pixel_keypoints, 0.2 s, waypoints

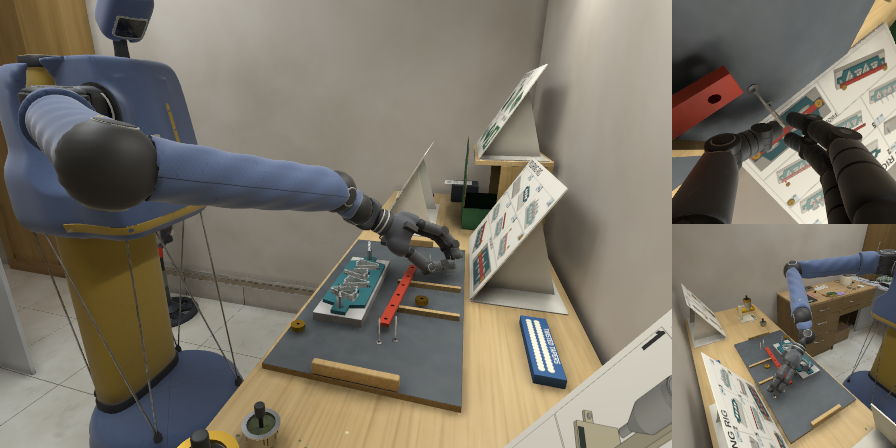R 276 84 923, 87 46 17, 36 -83 42, 2, tips 0 -13 177, 15 12 178, -15 11 179. Base. Camera 428, -2 -95 -31

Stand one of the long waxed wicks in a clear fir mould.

R570516500610553502612546498t500504500i500495500m500496500 B500500500
